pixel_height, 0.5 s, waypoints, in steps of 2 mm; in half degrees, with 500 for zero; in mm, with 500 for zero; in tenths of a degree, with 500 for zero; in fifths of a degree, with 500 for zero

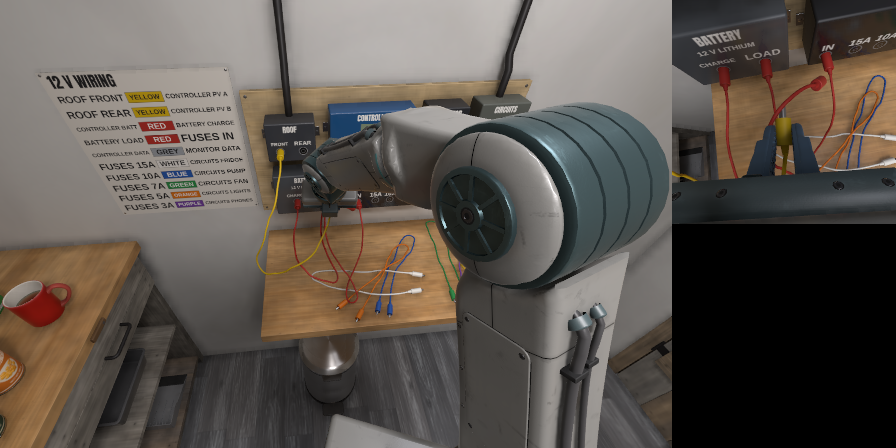R -14 466 554, -1 85 53, 100 1 1, 15. Base. Head 15 43. Camera 1576, 0 68 73, 100 0 0

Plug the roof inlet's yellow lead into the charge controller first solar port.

R344164599501488500485
